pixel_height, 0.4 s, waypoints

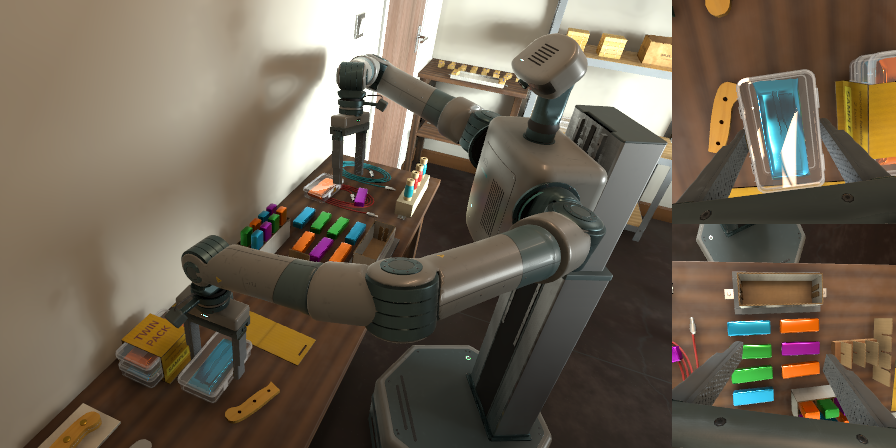R 86 609 1155, 5 98 -21, -54 -15 -83, 104. L -172 775 633, 0 100 0, -93 0 37, 89. Camera 833, 5 56 83, 100 -8 0

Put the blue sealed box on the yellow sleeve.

R345168206489535493500 L243326117499500500497
